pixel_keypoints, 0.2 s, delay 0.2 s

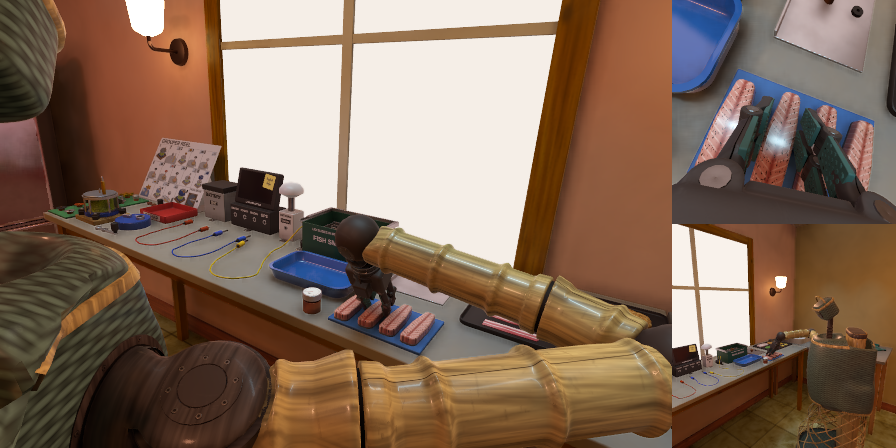R 98 175 913, 25 65 72, 87 18 -46, 36. Camera 1335, 3 -95 -31

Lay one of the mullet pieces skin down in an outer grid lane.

R532528515532571512552579515
